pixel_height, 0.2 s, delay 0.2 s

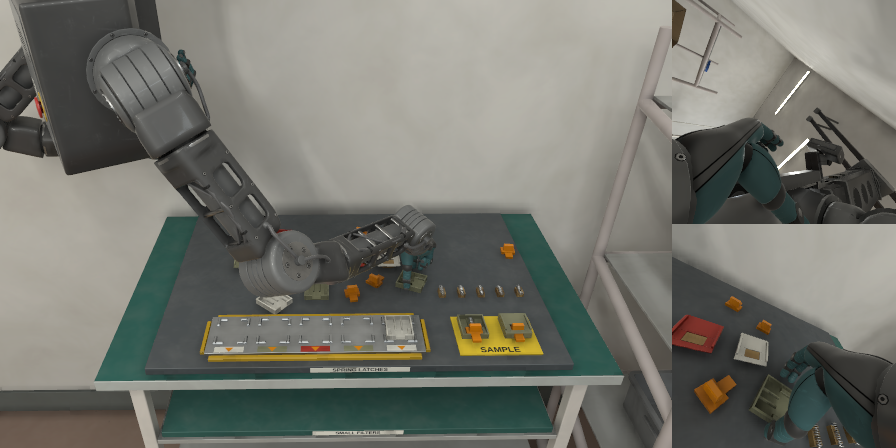R 180 826 1071, -1 100 0, 40 1 92, 67, tips 15 6 124, 24 88 125, 7 88 125, -10 40 66. L -371 355 1172, -24 -90 -37, -97 22 10, 96, tips 15 12 123, 21 -106 124, 4 -106 125, -13 -107 122. Base. Camera 873, 0 54 84, 100 0 0

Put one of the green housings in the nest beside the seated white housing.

R411277034501500500499t500500500i500501500m500501500r500500500 Lt500500500m500500500 B500500500
